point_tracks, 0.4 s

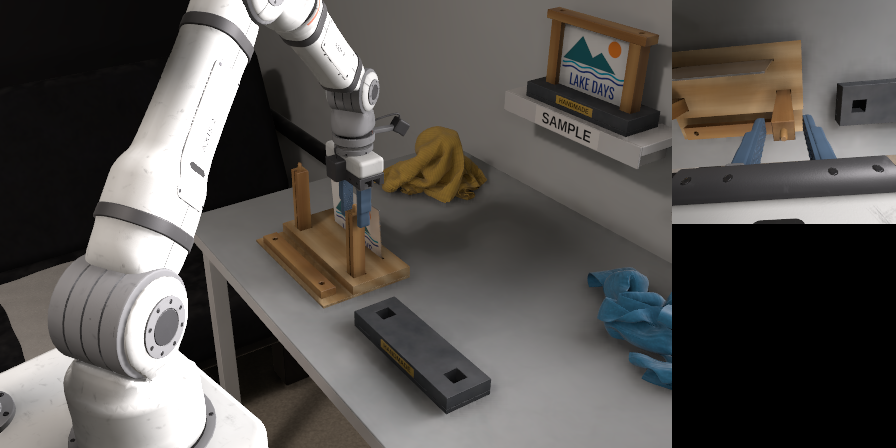R 33 -18 1361, 3 87 49, 51 41 -76, 42. Base. Camera 796, -3 -87 -49
0: (352.8, 148.3, 1.302)
1: (344.9, 205.4, 1.384)
2: (363.8, 219.8, 1.338)
base: (0.000, 0.000, 0.000)

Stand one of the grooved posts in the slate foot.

0: (353.2, 164.7, 1.316)
1: (345.5, 220.1, 1.399)
2: (364.2, 235.0, 1.352)
